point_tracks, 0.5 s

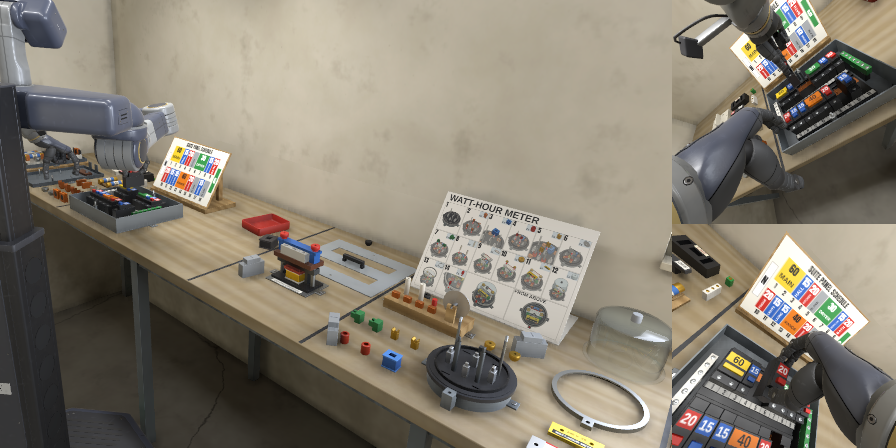R -740 -192 1838, -8 94 34, 62 -22 75, 39, tips 16 17 124, 24 71 125, 6 71 124, -10 43 56, -22 42 51. L -932 -171 1703, -9 94 34, -60 23 -77, 80, tips 15 1 124, 24 -95 125, 7 -94 125, -10 -40 66, -21 -39 60. Base. Camera 658, 9 -94 -34
0: (130.9, 137.9, 1.797)
1: (125.2, 171.6, 1.816)
2: (140.1, 169.4, 1.860)
3: (0.016, 0.017, 0.124)
4: (0.024, 0.071, 0.125)
5: (0.006, 0.071, 0.124)
6: (-0.010, 0.043, 0.056)
7: (-0.022, 0.042, 0.051)
10: (56.7, 137.3, 1.662)
11: (44.9, 174.8, 1.664)
12: (75.0, 170.4, 1.741)
13: (0.015, 0.001, 0.124)
14: (0.024, -0.095, 0.125)
15: (0.007, -0.094, 0.125)
16: (-0.010, -0.040, 0.066)
17: (-0.021, -0.039, 0.060)
base: (0.000, 0.000, 0.000)

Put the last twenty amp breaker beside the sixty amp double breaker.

0: (131.3, 137.8, 1.797)
1: (127.4, 171.2, 1.821)
2: (138.5, 169.6, 1.854)
3: (0.018, 0.038, 0.120)
4: (0.022, 0.059, 0.122)
5: (0.006, 0.061, 0.121)
7: (-0.021, 0.041, 0.052)
10: (57.0, 137.3, 1.662)
11: (45.1, 174.7, 1.664)
12: (75.4, 170.4, 1.742)
14: (0.024, -0.094, 0.125)
15: (0.007, -0.095, 0.125)
17: (-0.021, -0.039, 0.059)
base: (0.000, -0.002, 0.000)
